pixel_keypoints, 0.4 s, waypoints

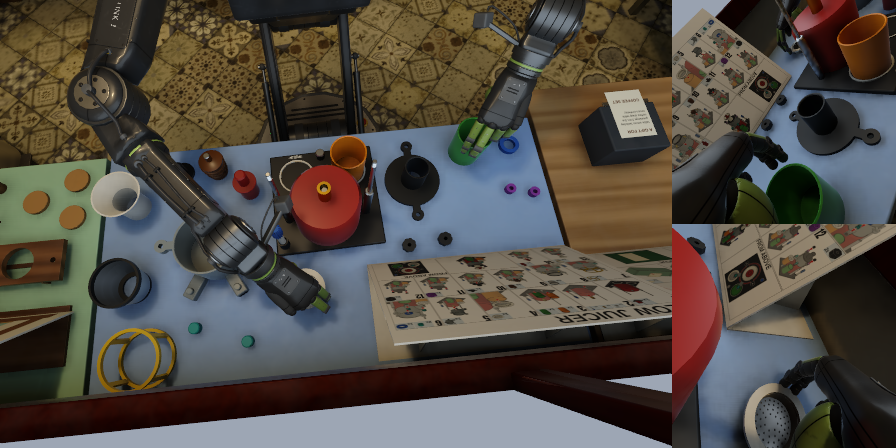R -63 130 712, 2 29 96, 81 55 -19, 74, tips 15 3 124, 24 92 126, 6 92 125, -10 43 56, -22 42 51. L 294 -194 731, 2 28 96, 43 -87 25, 83, tips 15 2 125, 24 -96 125, 6 -96 125, -10 -40 66, -21 -40 59. Base. Camera 1513, -2 -29 -96

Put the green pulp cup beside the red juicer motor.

R461581500453577498484612502t502519499i499491500m500491500r500500500l501499501 L661313522644340516630391521t499494500i500507500m500508500r500500500l500500500 B500500500
